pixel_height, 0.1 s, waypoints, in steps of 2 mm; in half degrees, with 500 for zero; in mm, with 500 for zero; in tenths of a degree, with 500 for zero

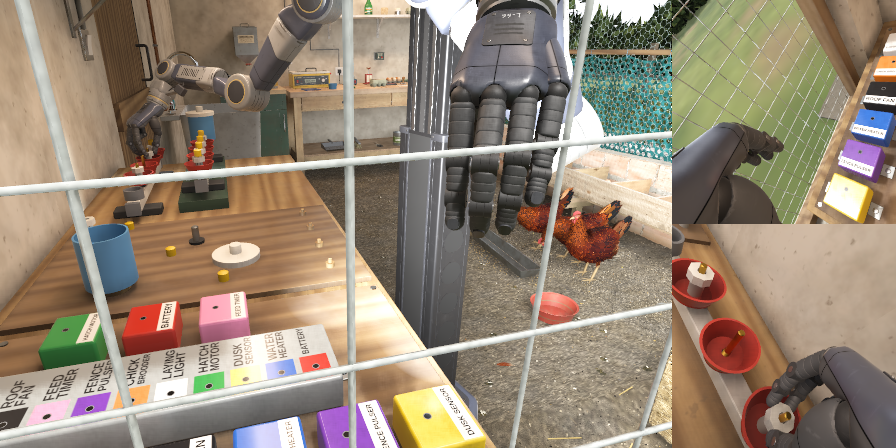R -556 270 1267, 0 100 0, -70 0 -72, 19, tips 13 30 124, 27 61 125, 6 67 126, -11 43 56, -22 42 51. L 109 111 341, 0 100 0, 37 0 93, 96, tips 15 12 123, 21 -106 124, 4 -106 125, -13 -107 122, -28 -104 102. Base. Camera 1221, -1 38 93, 100 2 0

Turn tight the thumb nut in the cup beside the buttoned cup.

R146150476500508500507t505497500i502505500m501503500r501499501l501499501 L470189555499500499500 B500500500
